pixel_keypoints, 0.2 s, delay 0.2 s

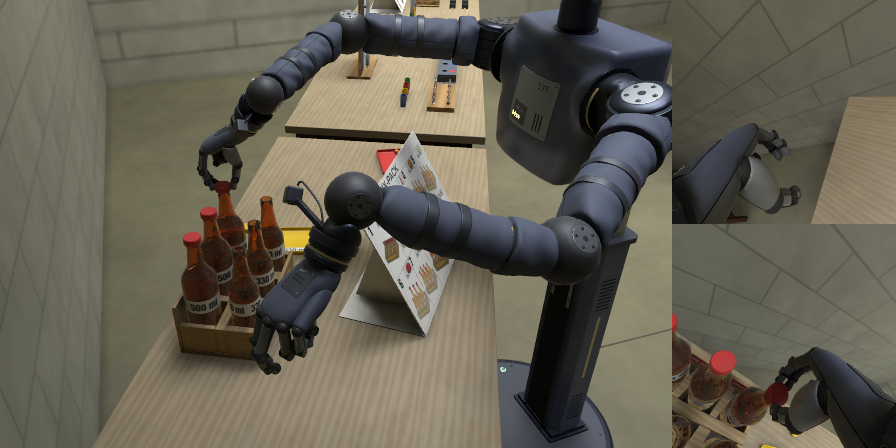R -239 -86 1313, 2 84 54, -98 -8 16, 25, tips 15 25 124, 24 66 125, 6 65 124, -10 43 56, -22 42 51. L -62 168 831, 2 84 54, 75 -37 55, 44, tips 15 -17 125, 24 -76 126, 7 -77 125, -10 -40 66, -21 -39 59. Base. Camera 903, -2 -84 -54

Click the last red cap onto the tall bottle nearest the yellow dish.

R380371507394449507380447506t502517496i498490497m500494498r500500500l500500500 L447580500473668501432705498t500501500i500500500m500500500r500500499l500500500 B500500500
